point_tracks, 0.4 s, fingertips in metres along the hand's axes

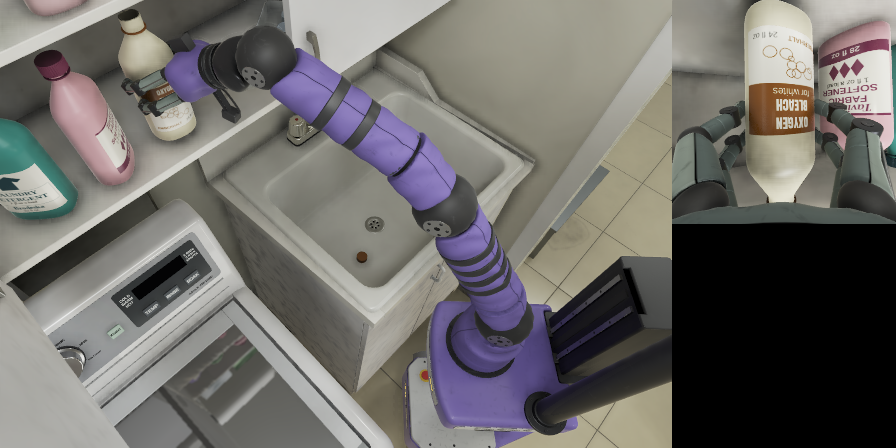R -290 -231 716, -81 -9 59, -43 77 -48, 68, tips 19 -46 146, 18 38 146, -18 36 146, -18 -45 146. Camera 1353, 0 -53 -85
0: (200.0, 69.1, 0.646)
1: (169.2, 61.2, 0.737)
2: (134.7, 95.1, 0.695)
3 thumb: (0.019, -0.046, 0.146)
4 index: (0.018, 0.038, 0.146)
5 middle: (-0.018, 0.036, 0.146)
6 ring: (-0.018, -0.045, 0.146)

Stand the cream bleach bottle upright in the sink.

0: (226.1, 77.7, 0.635)
1: (188.8, 71.3, 0.723)
2: (160.8, 100.3, 0.688)
3 thumb: (0.018, -0.025, 0.144)
4 index: (0.018, 0.008, 0.138)
5 middle: (-0.018, 0.007, 0.138)
6 ring: (-0.018, -0.015, 0.142)
